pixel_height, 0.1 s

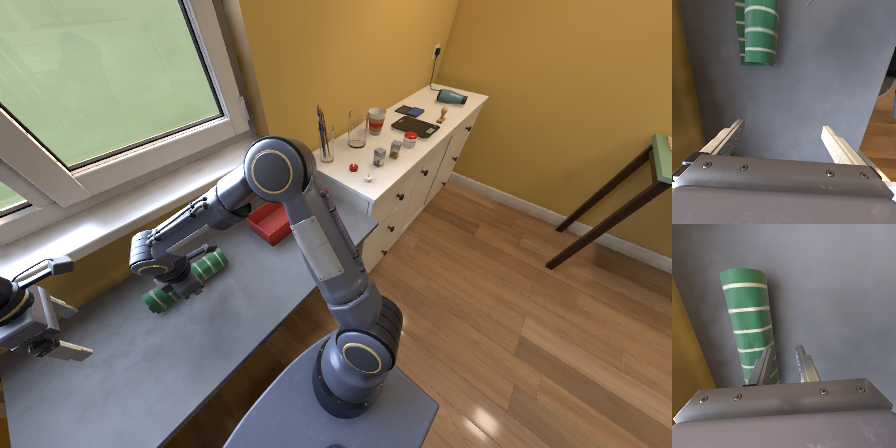R -392 576 281, -19 97 17, 72 26 -64, 33. L -527 484 136, 0 100 0, 75 0 -66, 110. Base. Camera 637, 0 75 66, 100 0 0

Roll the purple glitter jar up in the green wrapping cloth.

R190281057500500500500 L073331153 B500500500
